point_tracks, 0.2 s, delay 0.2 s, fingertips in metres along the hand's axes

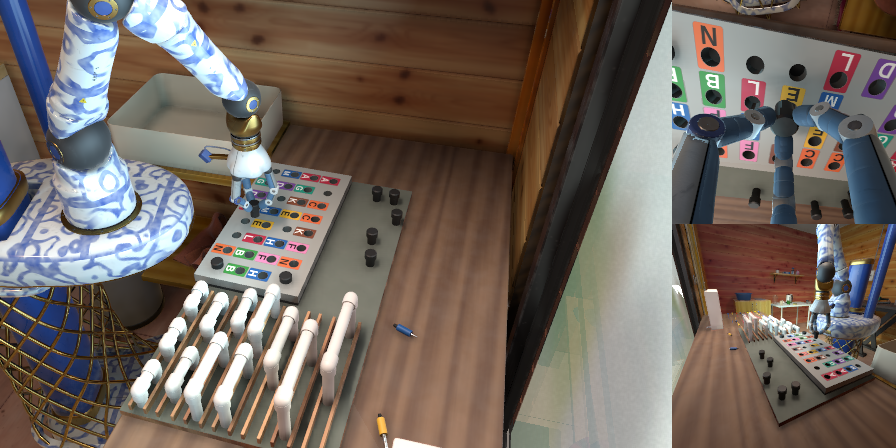R -179 -47 1294, 0 76 64, 58 -52 62, 19, tips 0 -17 145, 15 9 146, -16 9 145. Base. Camera 920, 1 -76 -65
0: (247.2, 155.1, 1.216)
1: (246.5, 206.0, 1.282)
2: (258.4, 197.1, 1.305)
3 thumb: (0.000, -0.017, 0.145)
4 index: (0.015, 0.009, 0.146)
5 middle: (-0.016, 0.009, 0.145)
base: (0.000, 0.000, 0.000)

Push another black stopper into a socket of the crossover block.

0: (237.0, 159.2, 1.243)
1: (235.8, 209.1, 1.307)
2: (249.1, 199.3, 1.334)
3 thumb: (0.000, 0.012, 0.126)
4 index: (-0.021, -0.012, 0.114)
5 middle: (0.021, -0.011, 0.115)
